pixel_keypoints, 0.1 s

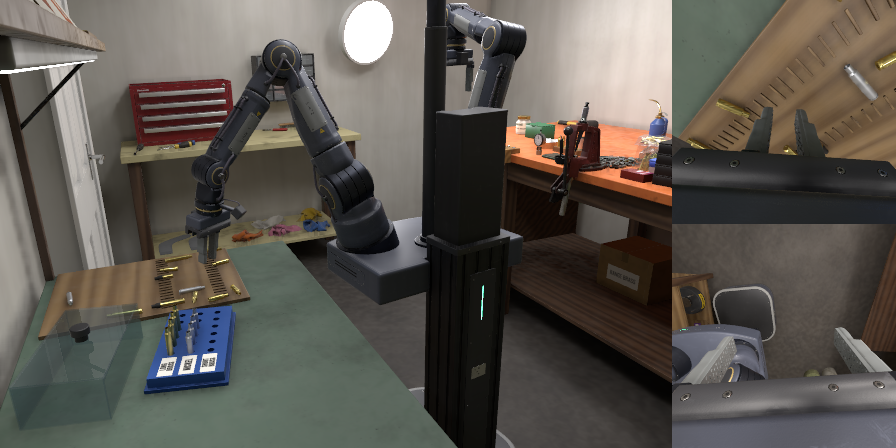R 383 -438 1720, 4 95 31, 87 -18 45, 110. L -323 81 1334, -12 92 38, -50 28 -82, 24. Base. Camera 547, -4 -95 -31

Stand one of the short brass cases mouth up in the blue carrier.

R617239500601300500631295500 L387473546370538542379529544 B500500500
